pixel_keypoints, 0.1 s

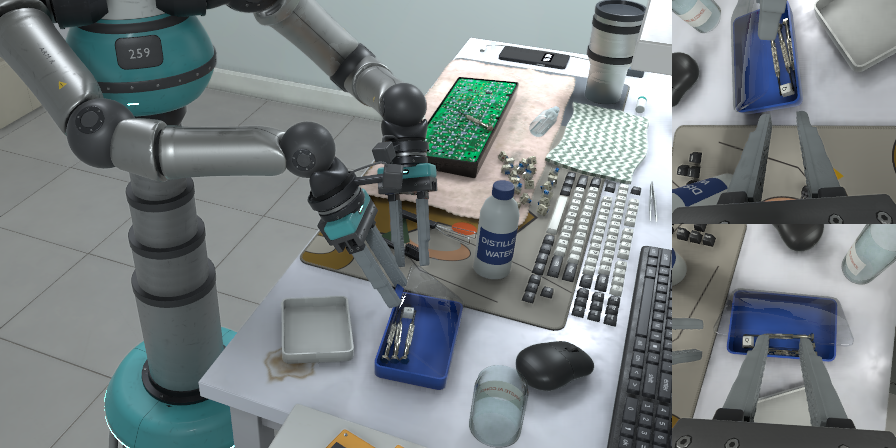R 79 87 1017, 50 78 37, -28 55 -79, 32. L 113 51 1121, 5 100 -4, -92 6 39, 26. Camera 741, 0 -82 -57

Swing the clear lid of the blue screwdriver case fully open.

R513490500560579498553611502 L570430500
